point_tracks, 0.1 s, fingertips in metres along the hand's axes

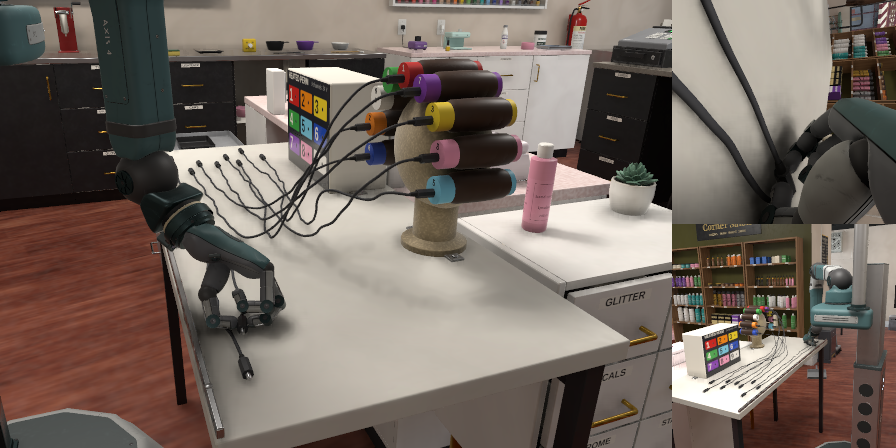R -111 133 681, 9 95 -30, 99 -6 9, 3, tips 16 33 104, 19 58 104, 7 43 72. Camera 370, 2 -93 -36
0: (239.7, 237.8, 0.717)
1: (233.6, 333.3, 0.680)
2: (252.7, 331.8, 0.682)
3 thumb: (0.016, 0.033, 0.104)
4 index: (0.019, 0.058, 0.104)
5 middle: (0.007, 0.043, 0.072)

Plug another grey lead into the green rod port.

0: (240.8, 238.8, 0.718)
1: (235.9, 334.1, 0.681)
2: (252.6, 332.8, 0.682)
3 thumb: (0.020, 0.053, 0.094)
4 index: (0.022, 0.041, 0.095)
5 middle: (0.007, 0.043, 0.069)
